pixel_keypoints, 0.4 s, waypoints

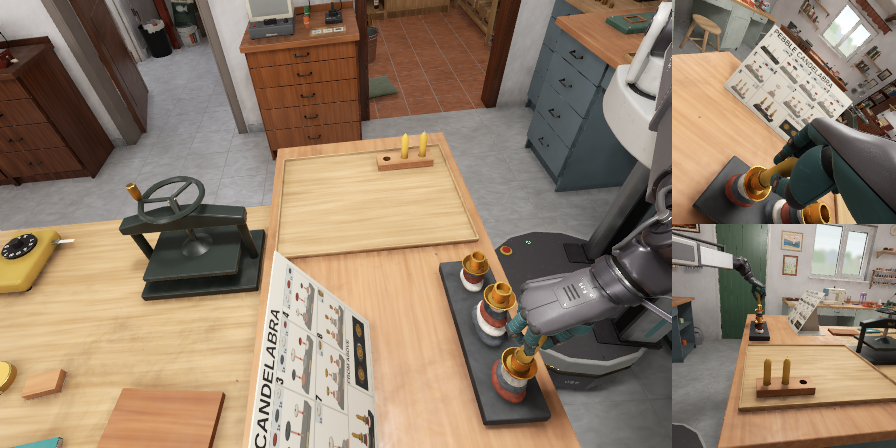R 295 176 541, 7 67 74, -100 8 2, 12, tips 15 34 122, 23 59 122, 5 62 123, -8 29 64, -17 31 56. Base. Camera 1532, -9 -69 -72

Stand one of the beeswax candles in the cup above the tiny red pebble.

R726618513702678511689680510t501524489i498489497m500484492r500500499l500500501 B500500500
